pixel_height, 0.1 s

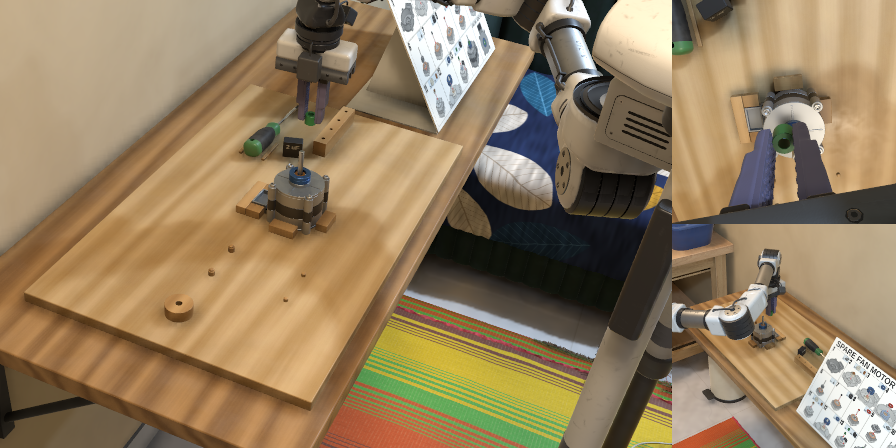R 28 711 1216, 0 100 2, 96 1 -28, 16. Base. Camera 898, 6 60 80, 100 -9 0

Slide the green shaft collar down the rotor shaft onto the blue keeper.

R305115199498510500485 B500500500
